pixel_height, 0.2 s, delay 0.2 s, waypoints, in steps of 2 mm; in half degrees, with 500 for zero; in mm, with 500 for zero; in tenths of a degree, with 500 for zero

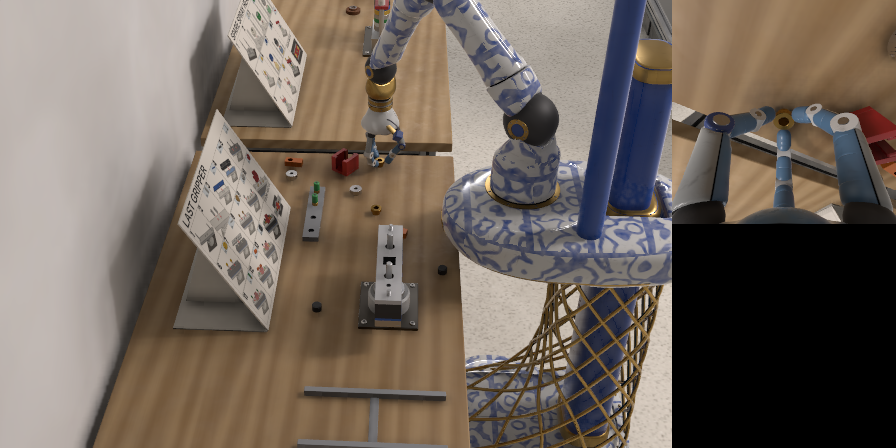R 88 1271 1973, 0 100 0, -100 0 7, 24, tips 0 -20 144, 17 10 144, -18 10 144. Base. Camera 2142, -1 60 80, 100 2 0

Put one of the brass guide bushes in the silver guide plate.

R379158435500500498510t500495502i505503503m496502503 B500500500
